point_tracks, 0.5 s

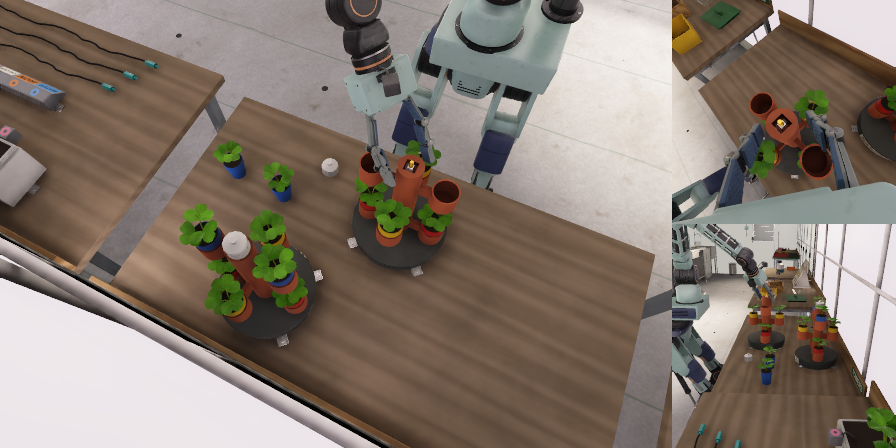R 129 -109 777, 37 79 49, -84 51 -18, 75. Base. Camera 949, -5 -41 -91
0: (385.6, 101.0, 0.718)
1: (427.3, 150.1, 0.786)
2: (384.8, 175.4, 0.768)
base: (0.000, 0.000, 0.000)

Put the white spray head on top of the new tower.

0: (347.8, 71.0, 0.723)
1: (387.5, 114.5, 0.812)
2: (354.3, 143.3, 0.788)
